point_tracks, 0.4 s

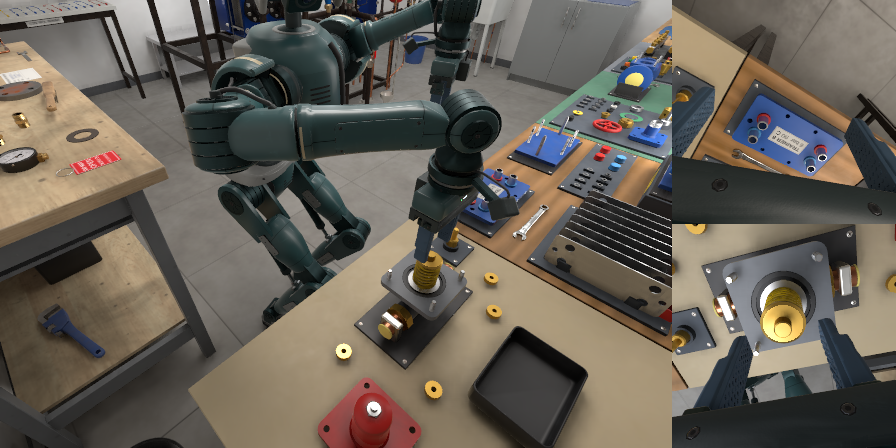R 158 31 553, 0 74 67, -71 47 -52, 57. L 234 -260 788, -1 74 67, 43 -60 67, 110. Base. Camera 1354, 1 -74 -67
0: (449.7, 181.3, 0.472)
1: (445.7, 231.0, 0.573)
2: (418.8, 254.8, 0.533)
10: (448.9, 53.9, 0.708)
11: (442.9, 99.7, 0.832)
12: (430.0, 121.2, 0.745)
base: (0.000, 0.000, 0.000)

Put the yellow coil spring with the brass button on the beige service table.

0: (445.0, 198.2, 0.492)
1: (441.9, 243.4, 0.592)
2: (415.7, 267.2, 0.552)
